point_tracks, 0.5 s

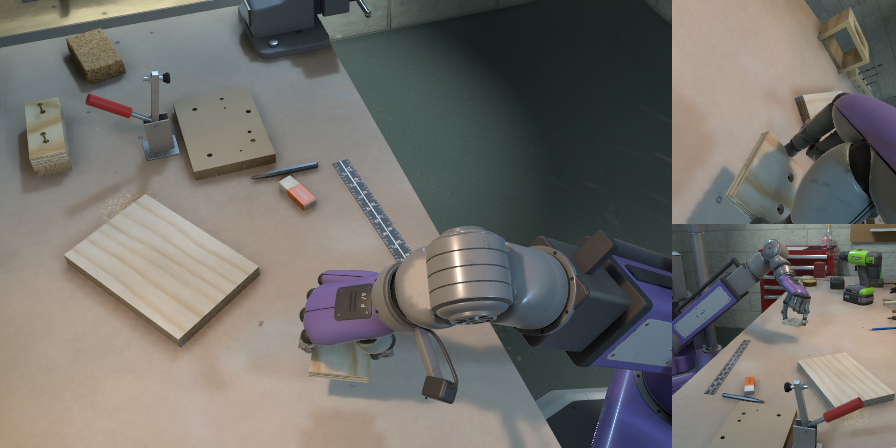R 5 134 820, 3 43 90, -99 -8 7, 33, tips 15 10 122, 14 83 123, 7 32 69, -8 29 64, -17 31 57. Camera 761, 0 -68 -74
0: (336.1, 311.7, 0.712)
1: (364.2, 350.0, 0.818)
2: (315.5, 345.7, 0.822)
3: (0.015, 0.010, 0.122)
4: (0.014, 0.083, 0.123)
5: (0.007, 0.032, 0.069)
6: (-0.008, 0.029, 0.064)
7: (-0.017, 0.031, 0.057)

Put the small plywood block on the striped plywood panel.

0: (327.2, 301.2, 0.706)
1: (348.5, 339.8, 0.814)
2: (314.0, 337.6, 0.816)
3: (0.016, 0.030, 0.119)
4: (0.016, 0.062, 0.122)
6: (-0.008, 0.029, 0.063)
7: (-0.016, 0.031, 0.058)
